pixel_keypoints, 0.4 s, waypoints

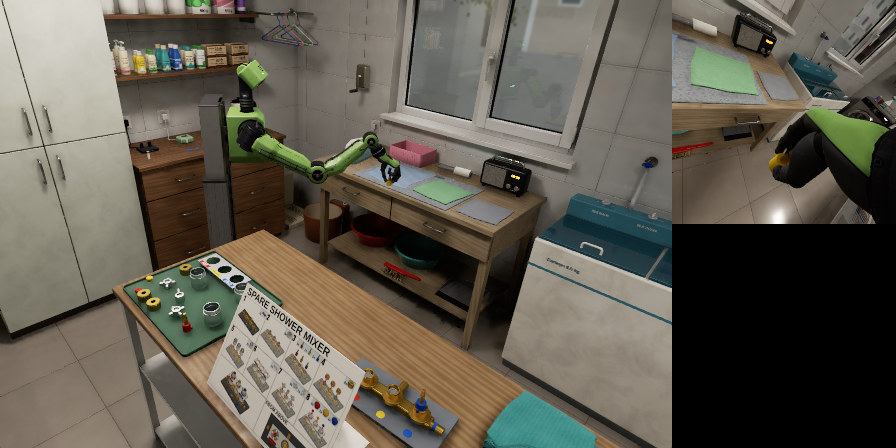R 255 -212 2088, -3 88 47, 100 5 -2, 16, tips 15 30 124, 24 61 126, 6 63 125, -10 43 55. Base. Camera 1775, 3 -88 -47

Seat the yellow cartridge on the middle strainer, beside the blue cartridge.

R554397500550432500555433500t501515495i499492498m500492497r500500500 B584496448
